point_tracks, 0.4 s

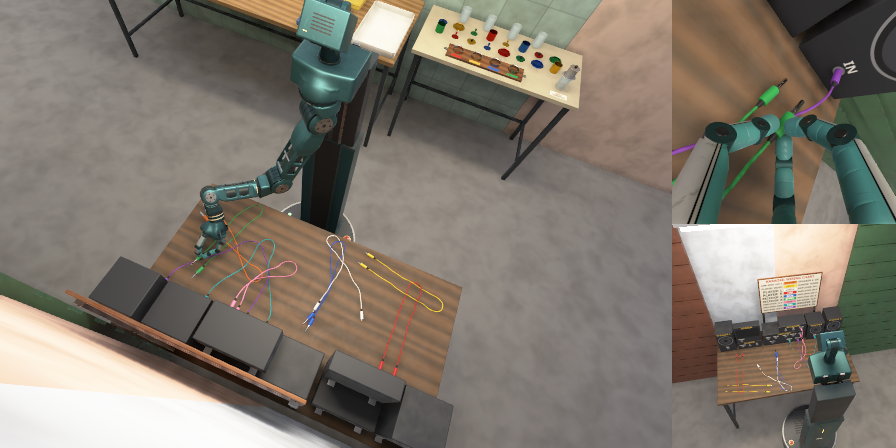R -528 116 1371, -52 82 23, -84 -45 -30, 9, tips 0 -14 153, 8 5 150, -13 8 153. Base. Camera 1374, 11 -47 -88
0: (213.7, 227.5, 1.343)
1: (203.8, 254.1, 1.375)
2: (196.7, 250.9, 1.367)
3: (0.000, -0.014, 0.153)
4: (0.008, 0.005, 0.150)
5: (-0.013, 0.008, 0.153)
base: (0.000, 0.000, 0.000)

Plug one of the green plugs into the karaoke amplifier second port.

0: (215.2, 227.9, 1.344)
1: (204.2, 254.1, 1.374)
2: (199.3, 252.0, 1.368)
3: (0.000, -0.009, 0.150)
5: (-0.007, 0.003, 0.150)
